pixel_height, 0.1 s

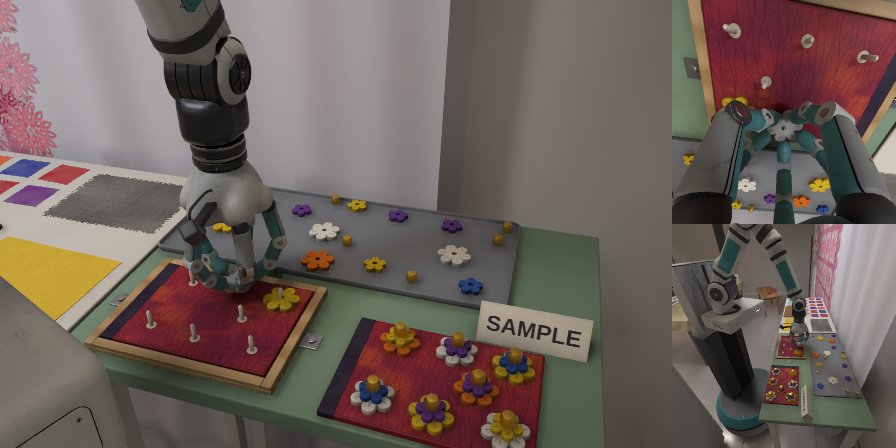R -136 446 610, 0 100 0, -43 0 90, 30, tips 0 -22 145, 23 -8 146, 13 18 145, -14 19 146, -23 -8 145. Base. Camera 491, -2 53 85, 100 3 0

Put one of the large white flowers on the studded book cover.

R236271043500500500497t500500500i497502498m499499499r502497499l503501499 B500500500
